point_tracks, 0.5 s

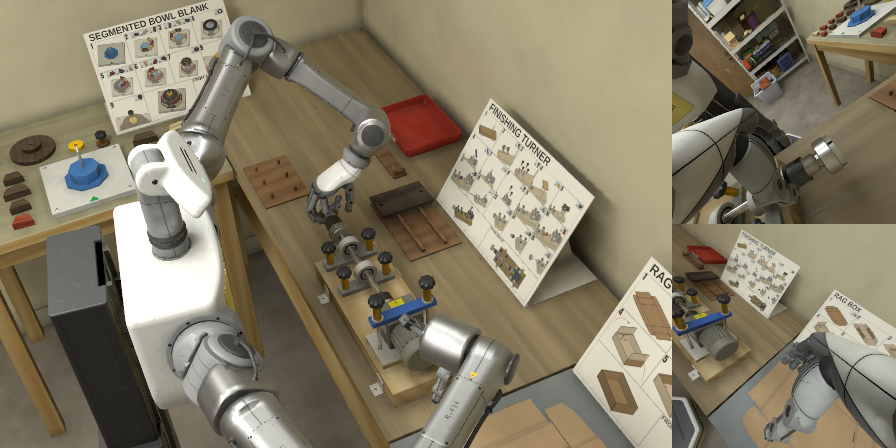R 210 270 1543, -16 69 70, 76 -37 54, 89, tips 10 -2 134, 25 104 136, 6 104 135, -12 104 131. L -8 -30 2080, 8 74 67, 92 -32 24, 57, tips 13 -14 134, 26 -88 135, 7 -87 135, -11 -43 71. Base. Camera 1492, -9 -74 -66
0: (474.0, 336.7, 1.459)
1: (433.7, 393.3, 1.514)
2: (476.8, 363.9, 1.572)
3: (0.010, -0.002, 0.134)
4: (0.025, 0.104, 0.136)
5: (0.006, 0.104, 0.135)
6: (-0.012, 0.104, 0.131)
10: (327.3, 170.3, 2.000)
11: (346.8, 205.2, 2.089)
12: (316.5, 215.5, 2.071)
13: (0.013, -0.014, 0.134)
14: (0.026, -0.088, 0.135)
15: (0.007, -0.087, 0.135)
16: (-0.011, -0.043, 0.071)
base: (0.000, 0.000, 0.000)

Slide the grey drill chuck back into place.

0: (474.2, 336.7, 1.459)
1: (433.9, 393.3, 1.514)
2: (476.9, 363.9, 1.573)
5: (0.006, 0.105, 0.135)
6: (-0.012, 0.105, 0.131)
10: (329.0, 183.9, 2.028)
11: (348.2, 217.8, 2.117)
12: (318.3, 228.2, 2.098)
